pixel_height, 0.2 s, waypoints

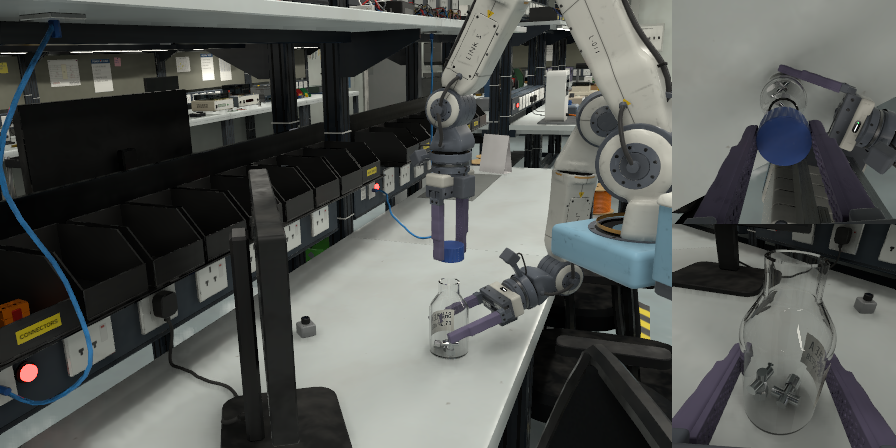R 177 482 1028, -92 28 -26, -27 0 96, 69. L 185 336 1029, 0 100 0, 78 0 62, 46. Camera 532, -1 26 96, 100 4 0

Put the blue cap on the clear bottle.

R444326050500500500490 L448256182499500500490
